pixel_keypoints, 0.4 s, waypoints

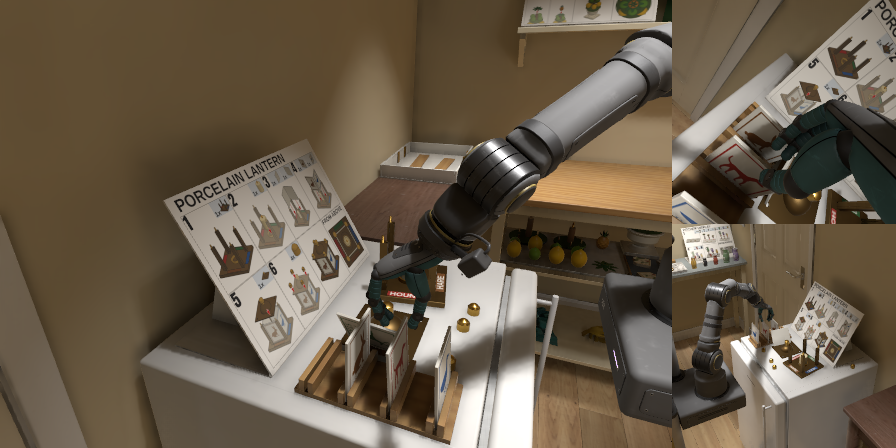R 81 121 537, 8 93 37, -91 -8 41, 22, tips 13 22 104, 18 57 105, 3 56 105. Base. Camera 459, -3 -92 -40

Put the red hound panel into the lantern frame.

R557558536577683530544674533t500500501i500500500m500500500 B500500500
